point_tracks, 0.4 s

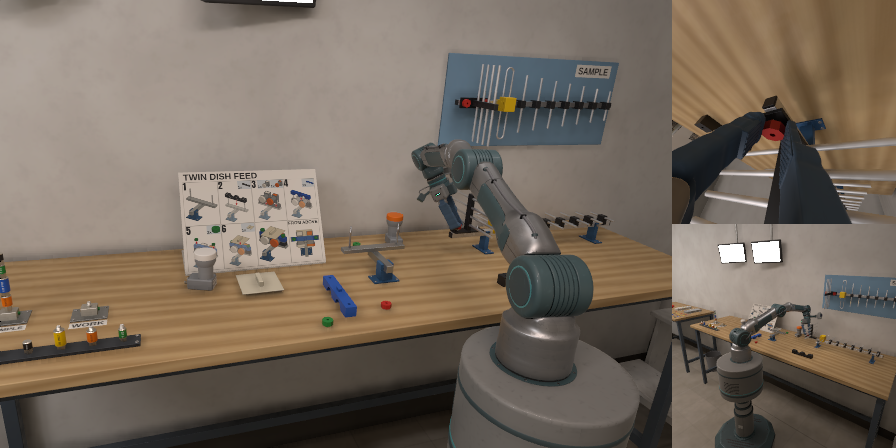R 406 -1 1691, 44 90 9, 38 -28 88, 25. Base. Camera 631, 5 -94 -33
0: (441.1, 190.6, 1.679)
1: (454.9, 224.7, 1.671)
2: (457.1, 221.0, 1.711)
base: (0.000, 0.000, 0.000)

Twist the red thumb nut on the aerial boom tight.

0: (439.2, 192.9, 1.654)
1: (456.6, 225.6, 1.666)
2: (451.2, 219.6, 1.722)
